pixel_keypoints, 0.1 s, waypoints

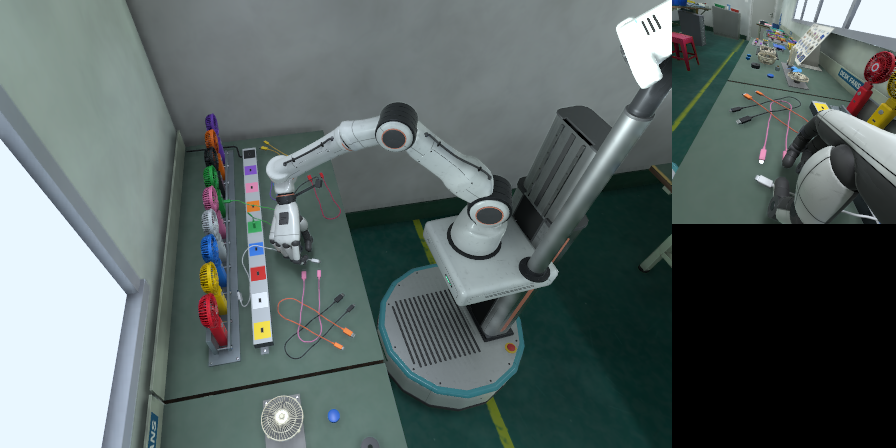R -95 106 1347, 33 69 64, -22 72 -66, 6, tips 24 47 155, 25 87 156, 9 61 105, -14 57 94, -30 56 84. Base. Camera 1137, -1 -64 -77

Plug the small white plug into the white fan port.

R458511509473542510470554505t500500500i500500500m500500500r500500500l500500500 B500500500
